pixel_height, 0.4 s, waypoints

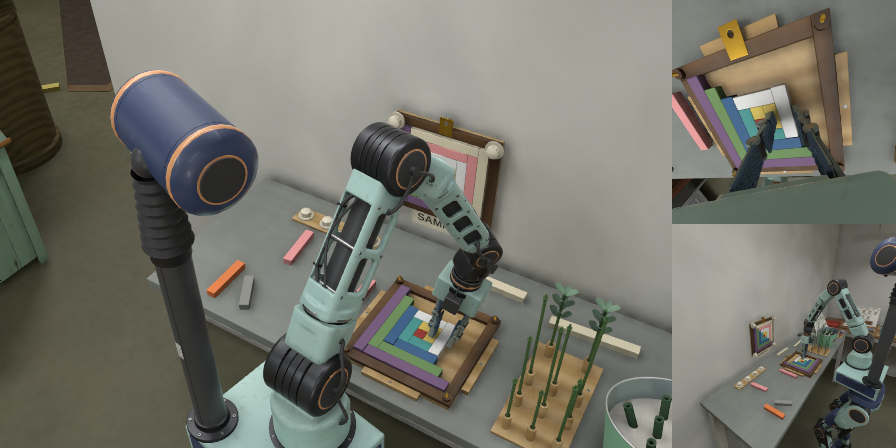R 195 1159 989, -16 98 10, 83 18 -53, 31. Base. Camera 1205, -2 65 76, 100 3 0

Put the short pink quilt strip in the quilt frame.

R445328060 B500500500
